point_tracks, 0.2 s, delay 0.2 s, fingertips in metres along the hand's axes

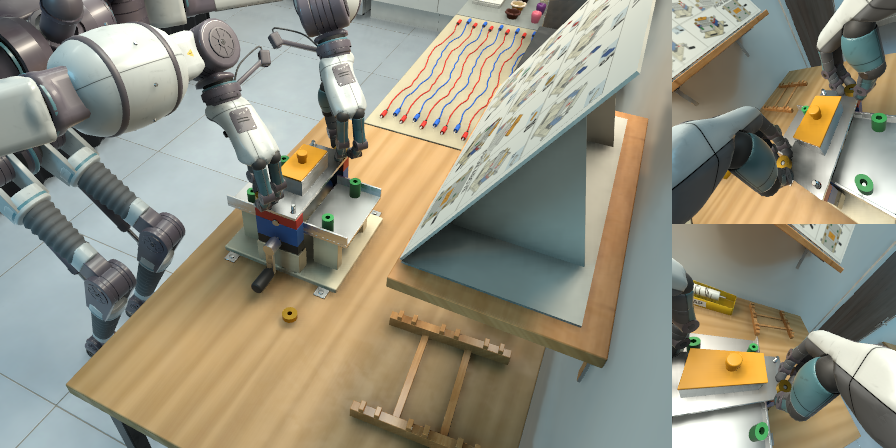R -131 -58 987, 1 72 69, 50 60 -63, 16, tips 22 42 152, 34 77 154, 8 78 153. L 8 -153 1089, -1 72 70, -45 -63 64, 15, tips 21 -42 152, 34 -78 155, 7 -77 153. Base. Camera 1607, 1 -73 -68
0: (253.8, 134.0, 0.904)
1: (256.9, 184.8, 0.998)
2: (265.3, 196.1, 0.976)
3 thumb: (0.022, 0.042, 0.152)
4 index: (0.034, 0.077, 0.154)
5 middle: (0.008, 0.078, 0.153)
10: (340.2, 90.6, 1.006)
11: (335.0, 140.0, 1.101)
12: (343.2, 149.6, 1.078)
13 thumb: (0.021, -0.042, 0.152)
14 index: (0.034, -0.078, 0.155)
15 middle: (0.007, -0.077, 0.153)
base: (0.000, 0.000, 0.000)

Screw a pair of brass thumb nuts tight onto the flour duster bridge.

0: (254.4, 133.2, 0.904)
1: (260.4, 183.6, 1.000)
2: (261.4, 197.1, 0.972)
3 thumb: (0.022, 0.042, 0.151)
4 index: (0.034, 0.078, 0.154)
5 middle: (0.008, 0.079, 0.153)
10: (339.7, 90.7, 1.006)
11: (336.6, 139.7, 1.102)
12: (339.6, 151.0, 1.075)
13 thumb: (0.023, -0.041, 0.152)
14 index: (0.035, -0.080, 0.155)
15 middle: (0.008, -0.079, 0.153)
